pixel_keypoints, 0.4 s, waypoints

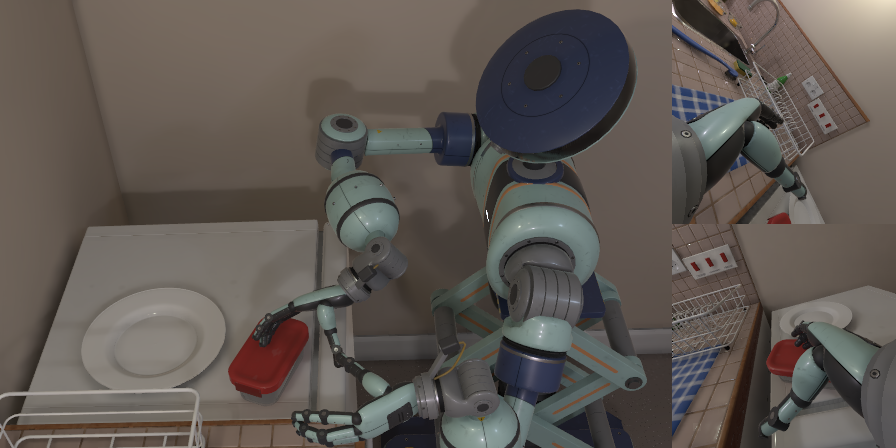R -63 222 1509, -25 97 -8, -92 -21 32, 96, tips 15 -25 115, 21 127 109, 4 119 118, -13 120 114. L -20 237 1277, -85 -26 46, 51 -64 57, 96, tips 15 12 123, 21 -106 124, 4 -106 125, -13 -107 122. Camera 1227, -5 -77 -63

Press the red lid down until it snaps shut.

R479593501492707502433684501t501499499i500496505m500500500r500499500 L558788500
